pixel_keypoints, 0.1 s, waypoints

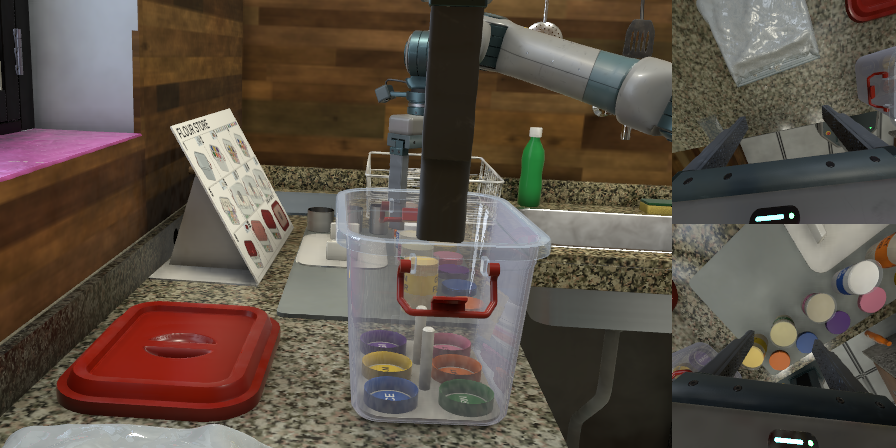R 137 -10 1186, -4 97 22, 74 -12 66, 100. L 66 -18 451, -4 97 23, 14 -22 96, 128. Base. Camera 392, 4 -97 -23

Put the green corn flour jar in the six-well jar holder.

R588384501558500501605487501 L620154501604427501605493501 B500499500
